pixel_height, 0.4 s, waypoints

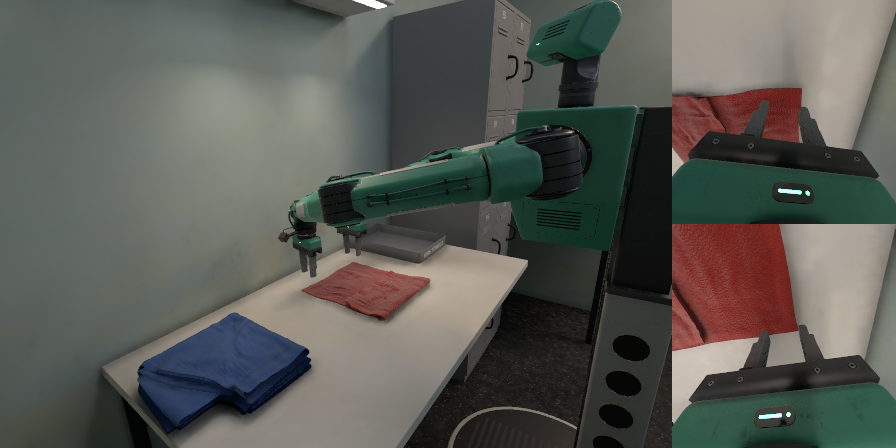R 45 507 1306, 2 100 -3, -77 4 63, 43. L -111 488 1093, 1 100 -1, -59 1 81, 45. Base. Camera 572, -1 29 96, 100 4 0

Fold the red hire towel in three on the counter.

R352251064 L308272068499471498500 B500500500
